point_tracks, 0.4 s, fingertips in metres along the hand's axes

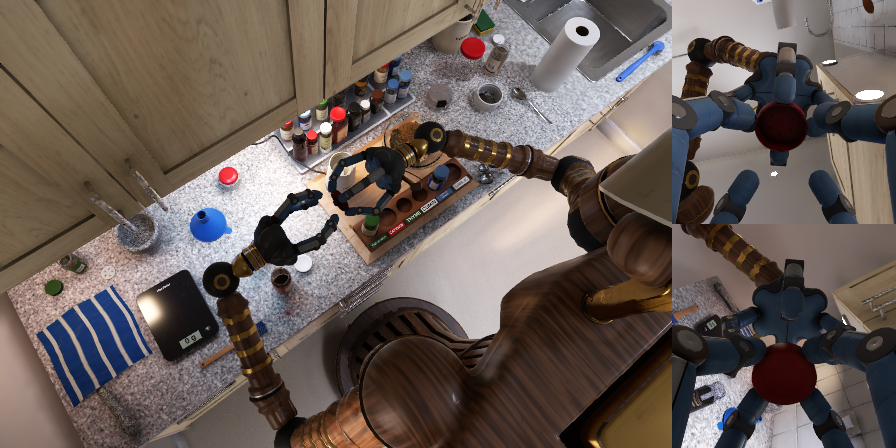R 16 -62 1089, -80 57 -20, -57 -82 -4, 48, tips 0 -34 178, 34 0 179, 0 34 178, -33 1 179. L -34 -31 1074, 80 -55 23, -52 -46 72, 72, tips 0 46 179, 46 0 179, 0 -46 179, -46 0 179. Base. Camera 1333, 3 -34 -94
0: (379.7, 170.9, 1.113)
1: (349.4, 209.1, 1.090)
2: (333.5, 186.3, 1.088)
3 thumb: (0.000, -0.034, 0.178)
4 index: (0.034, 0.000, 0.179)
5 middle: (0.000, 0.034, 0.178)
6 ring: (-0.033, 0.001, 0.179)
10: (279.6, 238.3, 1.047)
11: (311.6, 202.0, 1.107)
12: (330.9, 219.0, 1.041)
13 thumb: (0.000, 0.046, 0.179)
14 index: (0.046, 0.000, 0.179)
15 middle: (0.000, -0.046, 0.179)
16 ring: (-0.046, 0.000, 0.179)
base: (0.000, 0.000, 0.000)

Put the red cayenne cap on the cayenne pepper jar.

0: (370.6, 178.1, 1.101)
1: (339.0, 216.5, 1.112)
2: (326.0, 200.3, 1.099)
3 thumb: (0.000, -0.021, 0.173)
4 index: (0.013, 0.002, 0.169)
5 middle: (0.001, 0.015, 0.170)
6 ring: (-0.010, 0.000, 0.168)
10: (256.6, 248.0, 1.033)
11: (294.3, 219.1, 1.108)
12: (304.3, 220.4, 1.018)
13 thumb: (0.000, 0.047, 0.179)
14 index: (0.048, 0.000, 0.179)
15 middle: (0.000, -0.047, 0.179)
16 ring: (-0.048, 0.000, 0.179)
